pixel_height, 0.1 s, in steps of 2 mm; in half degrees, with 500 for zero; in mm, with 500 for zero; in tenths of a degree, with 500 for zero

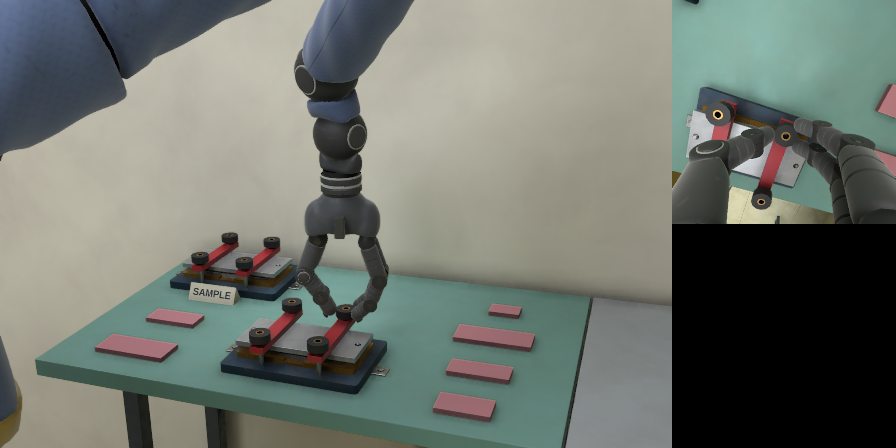R 1 502 1146, 0 100 1, 100 0 -9, 23, tips 0 -23 176, 15 22 178, -15 21 178. Base. Camera 1376, -1 31 95, 100 2 0

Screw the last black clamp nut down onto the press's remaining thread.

R344302437500553500482t500525488i500480492m500480492 B500500500
